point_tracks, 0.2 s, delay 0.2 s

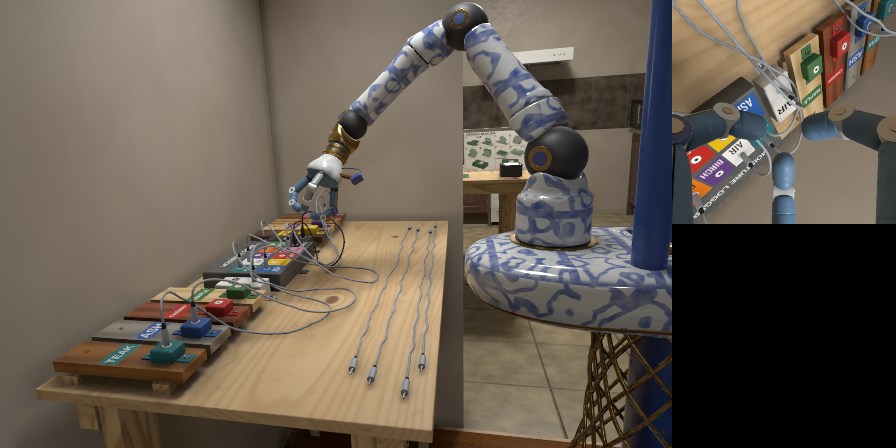R -73 -24 1071, -45 86 -25, -77 -51 -38, 29, tips 0 -23 133, 19 12 133, -20 11 132. Base. Camera 395, -6 -97 -23
0: (326.7, 168.9, 1.102)
1: (311.4, 218.1, 1.081)
2: (294.3, 206.8, 1.062)
3: (0.000, -0.023, 0.133)
4: (0.019, 0.012, 0.133)
5: (-0.020, 0.011, 0.132)
base: (0.000, 0.000, 0.000)

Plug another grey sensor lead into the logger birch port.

0: (342.0, 178.3, 1.010)
1: (332.7, 233.6, 0.986)
2: (312.6, 223.8, 0.969)
4: (0.020, 0.011, 0.132)
